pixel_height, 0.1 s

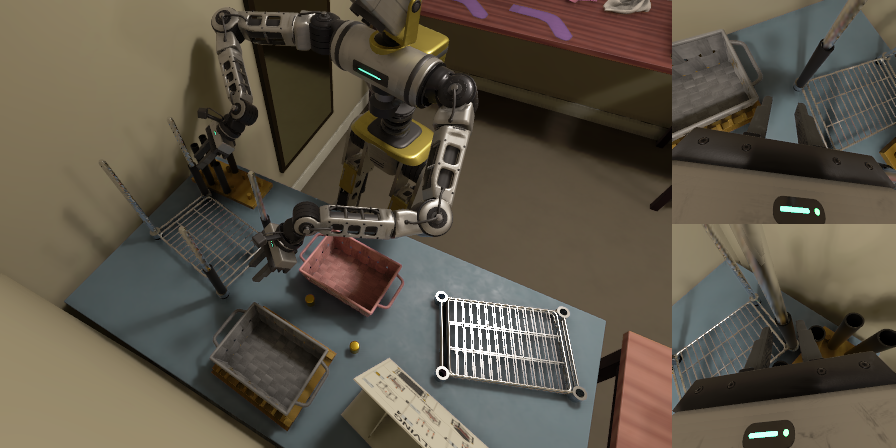R -431 818 805, -74 60 -30, -37 -1 93, 34. L -217 828 433, -65 72 -23, -34 0 94, 33. Base. Camera 986, -2 82 57, 100 2 0

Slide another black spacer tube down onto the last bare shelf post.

R206154185498508508500 L255269158 B500500500
